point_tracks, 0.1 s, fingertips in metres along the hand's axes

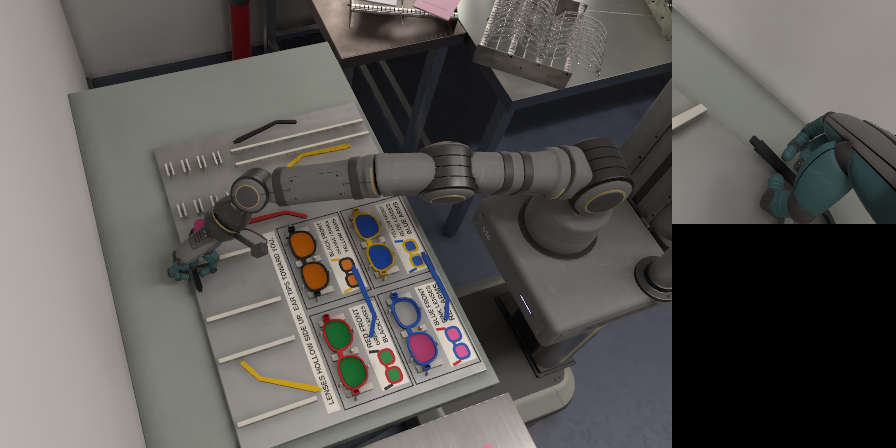R -255 95 1175, -14 64 75, -92 19 -34, 9, tips 14 24 91, 15 55 91, 5 36 62. Base. Camera 1088, 9 -52 -85
0: (191.7, 233.8, 1.085)
1: (201.1, 274.2, 1.180)
2: (185.2, 277.7, 1.170)
3 thumb: (0.014, 0.024, 0.091)
4 index: (0.015, 0.055, 0.091)
5 middle: (0.005, 0.036, 0.062)
base: (0.000, 0.000, 0.000)

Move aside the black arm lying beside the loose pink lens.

0: (191.7, 233.7, 1.085)
1: (199.1, 274.6, 1.178)
2: (187.2, 277.2, 1.171)
3 thumb: (0.014, 0.029, 0.090)
4 index: (0.015, 0.050, 0.091)
